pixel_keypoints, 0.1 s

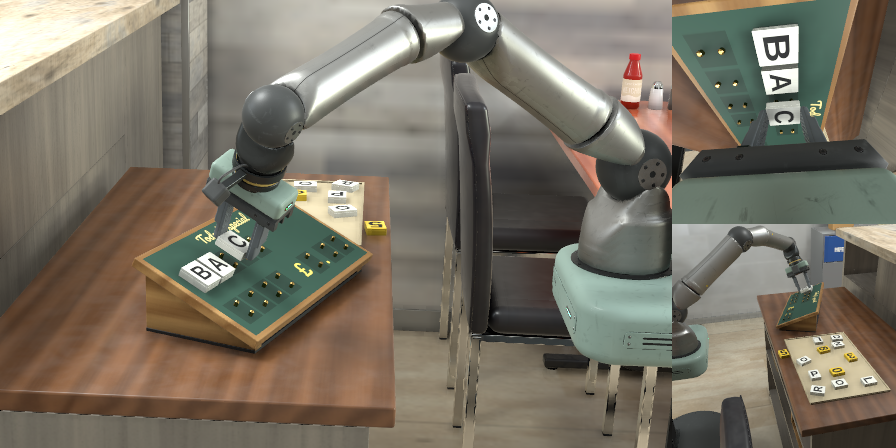R -135 23 1528, -26 69 68, -82 -52 22, 44. Camera 590, 3 -95 -30

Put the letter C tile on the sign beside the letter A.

R419430501416541501384509500
